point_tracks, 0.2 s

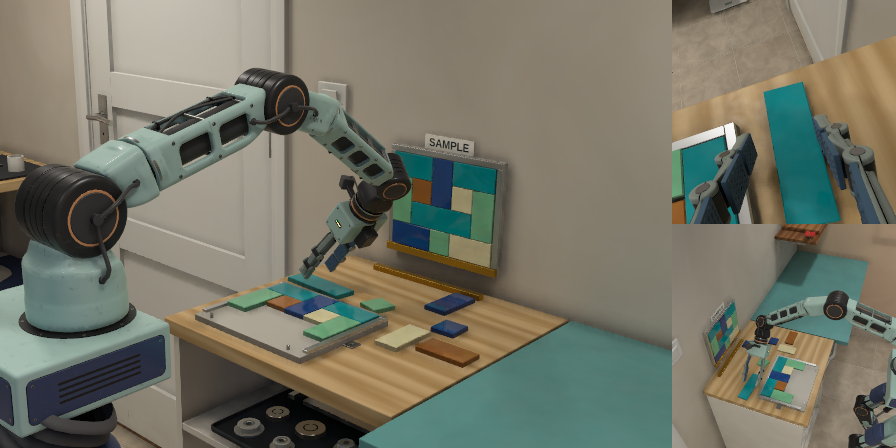R -30 83 1816, -46 60 66, 73 -17 66, 57. Base. Camera 640, 2 -96 -28
0: (347.7, 228.6, 1.737)
1: (305.7, 267.8, 1.790)
2: (334.0, 260.0, 1.841)
base: (0.000, 0.000, 0.000)

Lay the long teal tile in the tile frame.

0: (349.2, 229.3, 1.743)
1: (307.7, 268.2, 1.798)
2: (336.1, 260.3, 1.848)
